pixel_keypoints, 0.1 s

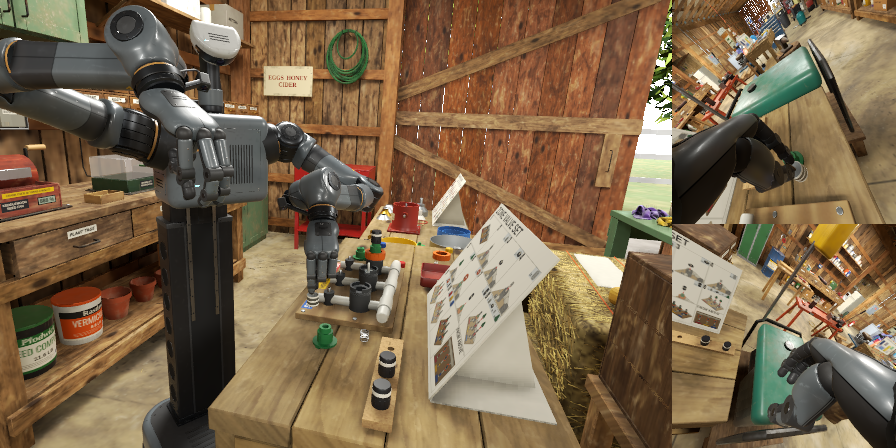R -183 -43 522, -4 97 24, 76 19 -63, 39, tips 17 18 123, 26 75 124, 6 74 124, -13 40 67. L -44 128 811, -4 97 25, -12 -25 96, 0, tips 16 -38 124, 24 -54 125, 6 -44 67, -13 -41 60. Base. Camera 431, 4 -97 -25

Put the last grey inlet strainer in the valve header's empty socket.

R360312500352447502378456497t500500500i500500500m500500500r500499499 L498492528495570528496575529t501494499i499506498m500500500r500500500 B500500500
